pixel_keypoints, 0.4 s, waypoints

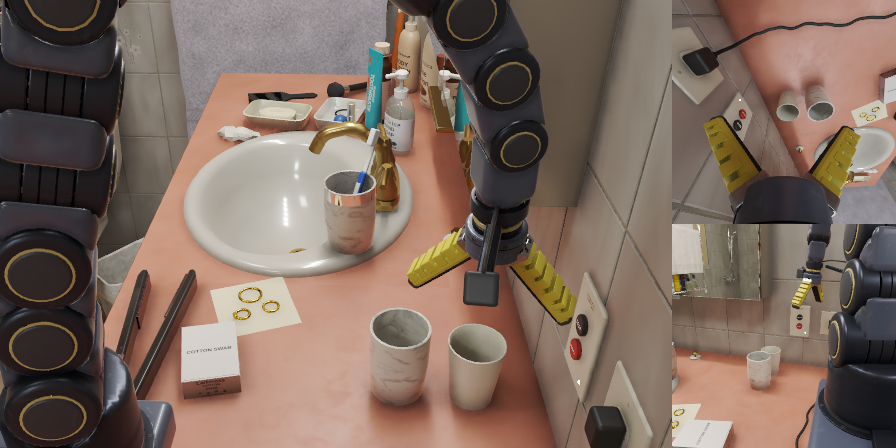R 135 67 616, 5 77 63, -92 -21 34, 88. Camera 645, 0 -84 -55

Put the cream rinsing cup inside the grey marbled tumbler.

R631498646679662620598591649
